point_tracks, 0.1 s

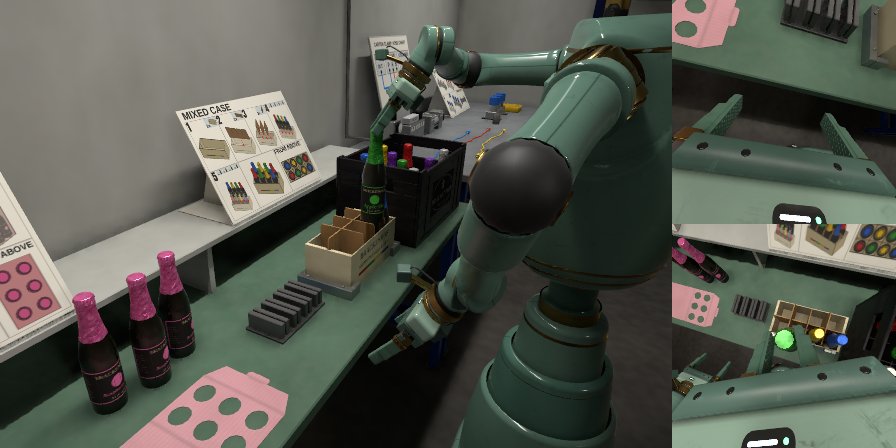R 93 -216 1008, -55 75 36, 3 -41 91, 30. L 100 208 819, -56 56 61, 49 -36 79, 110. Base. Camera 610, 1 -91 -41
0: (408.5, 81.4, 0.966)
1: (376.6, 129.7, 0.986)
2: (375.4, 125.1, 1.031)
10: (435.1, 307.0, 0.747)
11: (402.7, 317.7, 0.871)
12: (374.4, 357.5, 0.768)
base: (0.000, 0.000, 0.000)

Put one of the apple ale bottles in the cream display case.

0: (408.5, 87.9, 0.972)
1: (376.4, 134.3, 1.006)
2: (376.0, 132.3, 1.024)
10: (435.3, 307.0, 0.746)
11: (402.8, 317.7, 0.871)
12: (374.6, 357.5, 0.768)
